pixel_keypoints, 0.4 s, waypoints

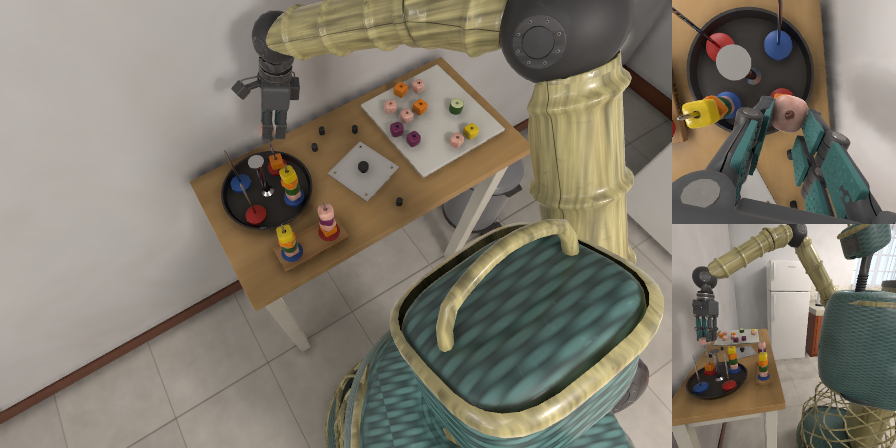R -142 -223 934, -16 46 87, -12 -88 45, 30. Base. Camera 905, -6 -44 -90

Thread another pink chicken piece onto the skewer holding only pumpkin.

R445331581444393574442372570 B500500499
